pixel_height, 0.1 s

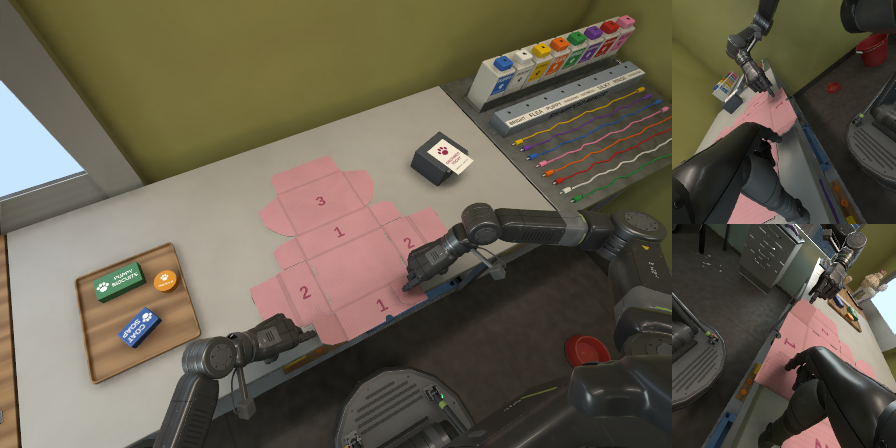R 251 834 313, 3 100 1, -91 3 -42, 67, tips 15 -12 123, 15 96 126, 6 43 74, -10 40 66, -22 39 60. L -68 824 149, 14 99 8, -86 16 -48, 71, tips 15 12 123, 15 -104 124, 6 -44 75, -10 -40 66, -21 -39 60. Base. Camera 859, 3 87 49, 100 -4 0

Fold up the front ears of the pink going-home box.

R421280018501500497498t500500500i501496501m500500500r500500500l500500500 L297342039507500489504t500500500i500490496m500500500r500500500l501500499 B500500500
